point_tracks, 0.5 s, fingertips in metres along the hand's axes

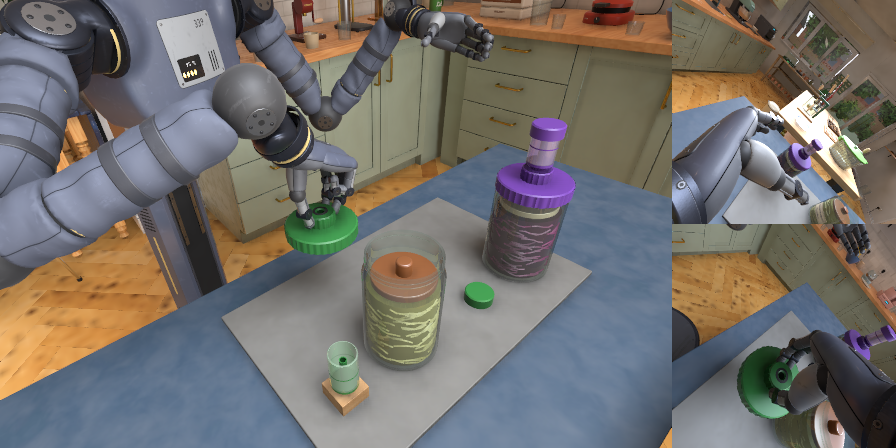R -23 -19 584, 7 82 57, 60 -49 63, 34, tips 15 21 124, 25 70 125, 6 70 125, -9 41 58, -21 40 53. L 232 -352 763, -9 73 -68, -99 -2 11, 96, tips 15 12 123, 21 -106 124, 4 -106 125, -13 -107 122, -28 -104 102. Base. Camera 498, -6 -81 -58
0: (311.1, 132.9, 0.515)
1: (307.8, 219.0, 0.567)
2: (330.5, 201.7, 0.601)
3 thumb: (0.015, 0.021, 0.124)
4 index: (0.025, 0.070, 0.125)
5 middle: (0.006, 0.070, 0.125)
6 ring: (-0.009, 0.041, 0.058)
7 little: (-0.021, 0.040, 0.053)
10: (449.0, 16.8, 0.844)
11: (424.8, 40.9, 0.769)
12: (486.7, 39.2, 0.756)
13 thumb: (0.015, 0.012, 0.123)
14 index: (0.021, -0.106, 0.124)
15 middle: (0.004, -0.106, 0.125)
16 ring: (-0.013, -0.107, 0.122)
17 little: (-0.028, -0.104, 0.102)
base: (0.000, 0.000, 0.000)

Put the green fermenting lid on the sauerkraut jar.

0: (355.0, 89.9, 0.428)
1: (355.6, 194.5, 0.481)
2: (361.5, 178.9, 0.512)
3 thumb: (0.019, 0.059, 0.110)
4 index: (0.022, 0.051, 0.119)
5 middle: (0.006, 0.051, 0.117)
6 ring: (-0.010, 0.041, 0.057)
7 little: (-0.021, 0.042, 0.051)
10: (449.1, 16.8, 0.844)
11: (424.9, 41.0, 0.769)
12: (486.8, 39.3, 0.756)
